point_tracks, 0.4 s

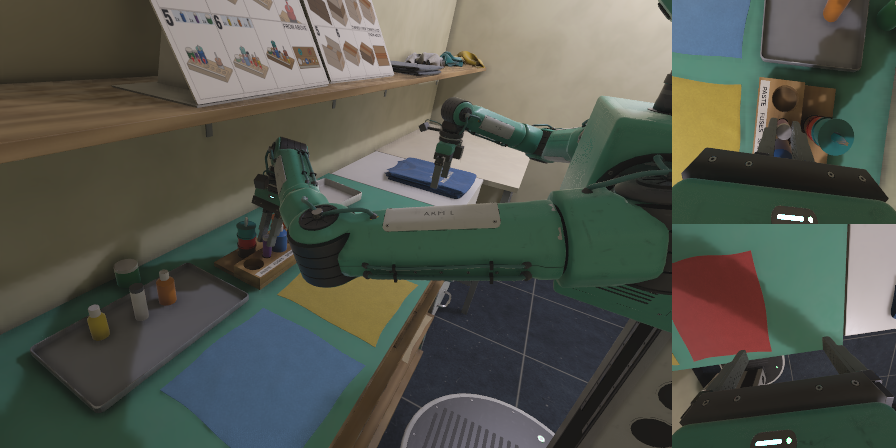R 328 -143 1138, -10 87 47, 49 -37 79, 110. L -167 37 870, -29 94 19, -82 -34 46, 20. Base. Camera 546, 10 -87 -48
0: (448.4, 140.5, 1.082)
1: (433.1, 183.7, 1.087)
2: (444.1, 172.5, 1.190)
10: (278.5, 190.8, 0.847)
11: (259.8, 235.3, 0.879)
12: (271.9, 241.3, 0.861)
base: (0.000, 0.000, 0.000)

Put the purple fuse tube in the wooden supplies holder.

0: (448.3, 140.5, 1.081)
1: (433.0, 183.7, 1.087)
2: (444.0, 172.5, 1.190)
10: (278.2, 194.9, 0.852)
11: (260.1, 239.3, 0.883)
12: (271.1, 244.8, 0.867)
